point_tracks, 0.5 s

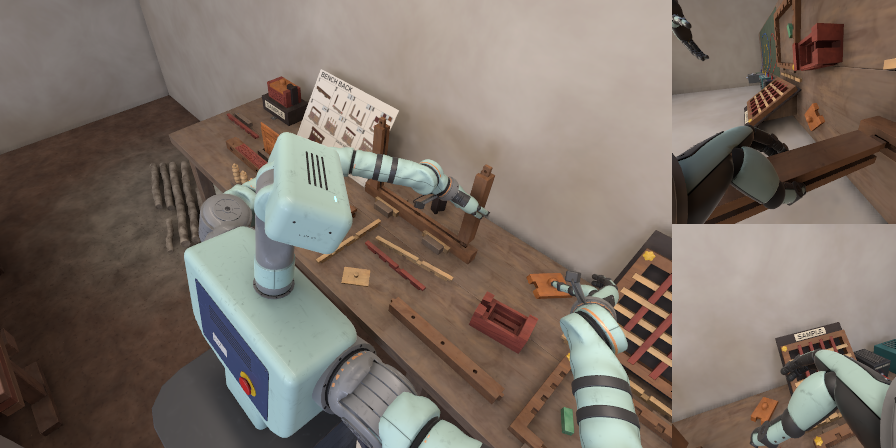R 476 116 801, -8 -19 98, 99 -8 7, 70, tips 12 -2 105, 20 81 105, 5 81 105. L 393 -42 1147, 58 11 81, -66 -51 54, 28, tips 14 -19 104, 21 -60 105, 6 -60 105. Base. Camera 1001, 0 -69 -72
0: (623.3, 305.4, 0.684)
1: (554.3, 283.8, 0.798)
2: (597.9, 279.8, 0.804)
3: (0.012, -0.002, 0.105)
4: (0.020, 0.081, 0.105)
5: (0.005, 0.081, 0.105)
10: (460.1, 201.6, 1.050)
11: (466.9, 204.0, 1.160)
12: (481.4, 212.3, 1.134)
13: (0.014, -0.019, 0.104)
14: (0.021, -0.060, 0.105)
15: (0.006, -0.060, 0.105)
base: (0.000, 0.000, 0.000)

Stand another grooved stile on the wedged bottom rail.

0: (623.2, 305.6, 0.684)
1: (554.2, 283.9, 0.798)
2: (597.8, 279.9, 0.804)
3: (0.013, -0.002, 0.104)
10: (459.3, 204.1, 1.056)
11: (468.2, 207.5, 1.162)
12: (478.2, 213.3, 1.144)
13: (0.015, -0.039, 0.099)
14: (0.019, -0.049, 0.103)
15: (0.005, -0.050, 0.102)
